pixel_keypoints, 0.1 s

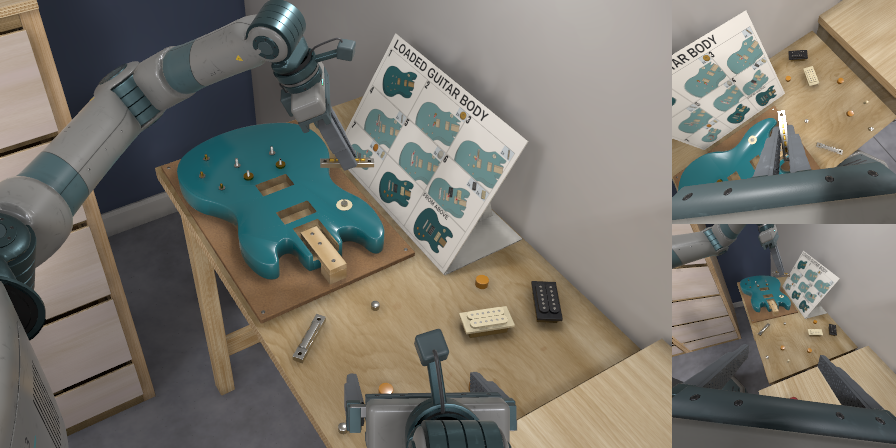R 88 181 863, -3 -4 100, 100 -1 3, 128. L 19 -111 1283, 41 65 64, 3 69 -72, 13. Base. Camera 1101, -1 -72 -70

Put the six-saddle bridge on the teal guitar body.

R594785500512741500642738500 L448281539480365544477350540
